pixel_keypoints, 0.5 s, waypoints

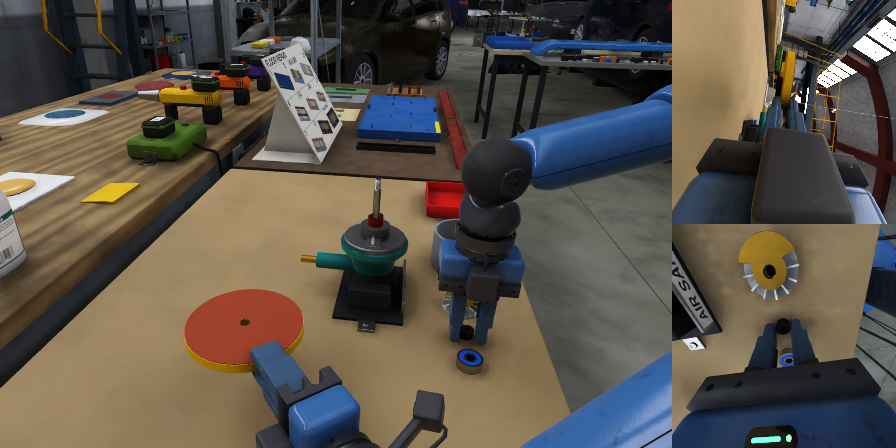R 175 141 622, -1 89 45, 99 8 -13, 23. L -64 135 449, -51 -39 76, 2 -89 -45, 10. Base. Camera 416, 1 -90 -44

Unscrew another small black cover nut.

R643448469612573474646579470 L496849500432695505433718495 B500500500
